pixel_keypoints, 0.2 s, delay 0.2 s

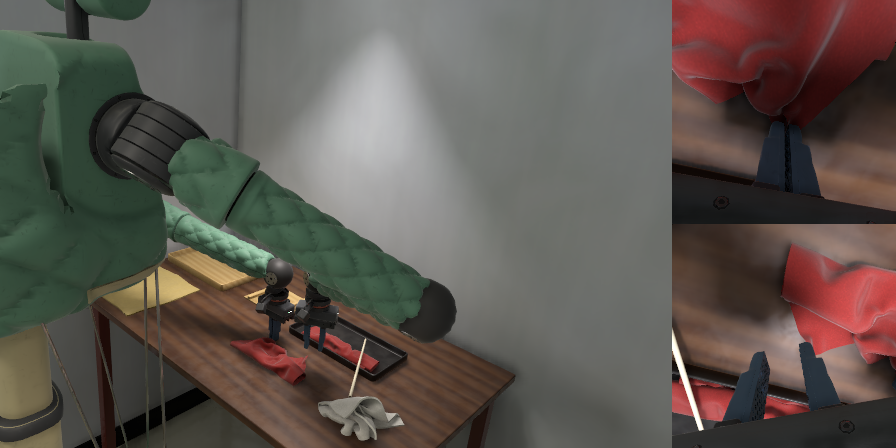R -61 332 1586, -10 93 35, -98 -16 15, 28. L -186 337 1737, -9 93 35, -77 -29 57, 2. Base. Camera 957, 9 -93 -35

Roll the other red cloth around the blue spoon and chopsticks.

R481621500 L440611500434661502441667499 B500500500
